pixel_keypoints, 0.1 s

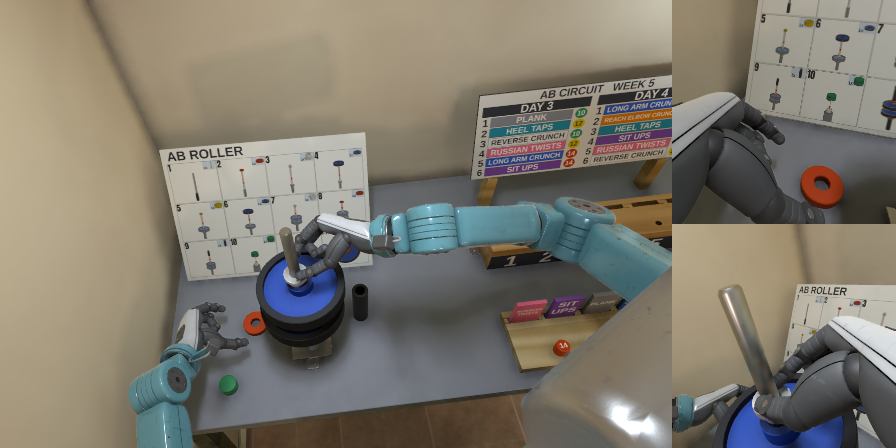R -58 69 747, -69 70 21, -53 -68 50, 5, tips 22 31 124, 18 59 124, 6 44 69. L -207 198 907, 58 12 80, 60 60 -52, 52, tips 15 -1 124, 15 -92 125, 6 -43 74. Base. Camera 1683, -5 -63 -78

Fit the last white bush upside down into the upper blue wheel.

R512496525468583524459564528t494500500i497502501m500500502 L341654504402667505386631502t500499500i500500500m500500500 B500500500
